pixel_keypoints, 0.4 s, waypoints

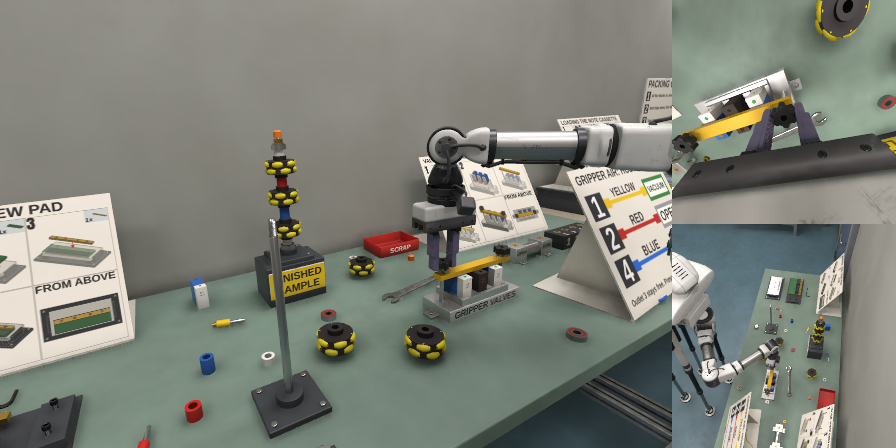R 208 74 711, 5 96 29, -93 15 -32, 30. Base. Camera 1238, -5 -96 -28

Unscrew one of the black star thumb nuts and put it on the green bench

R601451488604541479594542498 B500500500
